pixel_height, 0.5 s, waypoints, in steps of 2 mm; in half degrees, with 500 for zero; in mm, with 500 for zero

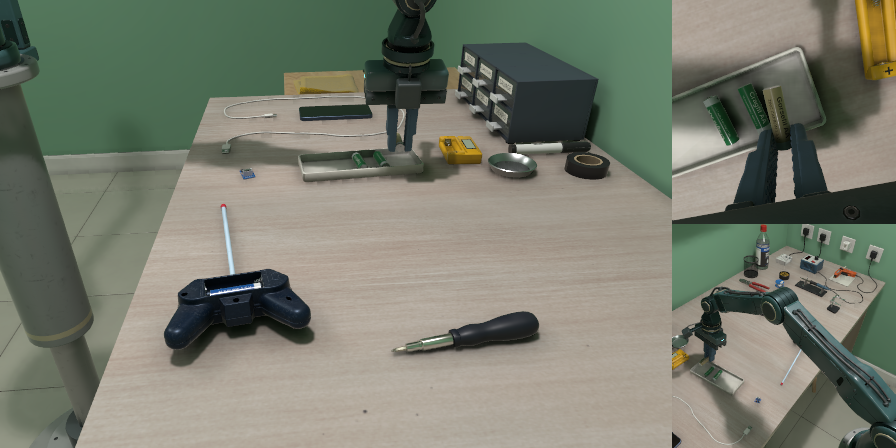R 94 293 744, 0 99 16, 100 0 3, 13. Camera 1096, 0 51 86, 100 1 0

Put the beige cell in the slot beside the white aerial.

R351130427484558501495
